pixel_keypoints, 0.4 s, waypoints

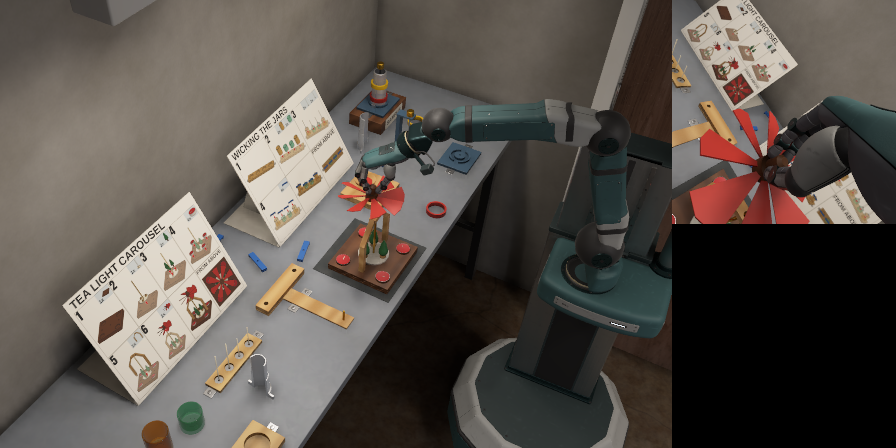R 88 -87 1773, -13 70 71, -98 -19 1, 10, tips 15 32 124, 24 55 125, 6 59 125. Base. Camera 1477, 1 -72 -70

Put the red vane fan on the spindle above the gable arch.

R544388500539446500531444500t500507498i499497499m501496499 B467500500
